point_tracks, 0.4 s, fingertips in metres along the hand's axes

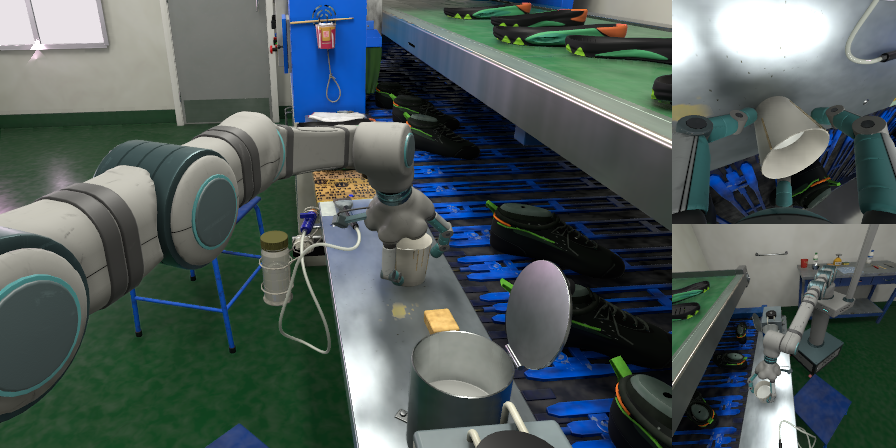R 138 62 1034, 22 63 75, 41 -76 51, 86, tips 0 -52 179, 45 26 179, -46 27 179. Camera 559, -1 -90 -44
0: (398.3, 215.4, 0.944)
1: (396.8, 277.1, 1.007)
2: (415.5, 234.0, 1.061)
3 thumb: (0.000, -0.052, 0.179)
4 index: (0.045, 0.026, 0.179)
5 middle: (-0.046, 0.027, 0.179)

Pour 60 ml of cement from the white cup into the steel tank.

0: (398.3, 215.4, 0.944)
1: (398.6, 273.1, 1.012)
2: (413.9, 237.7, 1.056)
3 thumb: (0.000, -0.045, 0.177)
4 index: (0.037, 0.021, 0.177)
5 middle: (-0.037, 0.022, 0.177)
